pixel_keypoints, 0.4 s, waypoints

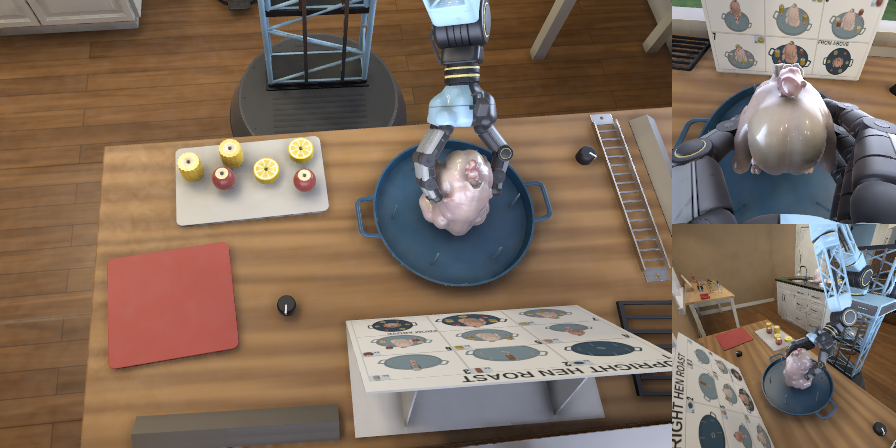R 225 -68 967, 4 98 20, -100 6 -7, 92, tips 0 -59 175, 30 53 178, 0 56 179, -30 49 178. Camera 949, 3 -40 -92

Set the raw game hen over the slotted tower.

R624341507649440506597444508t500519499i500487499m500488500r500488499
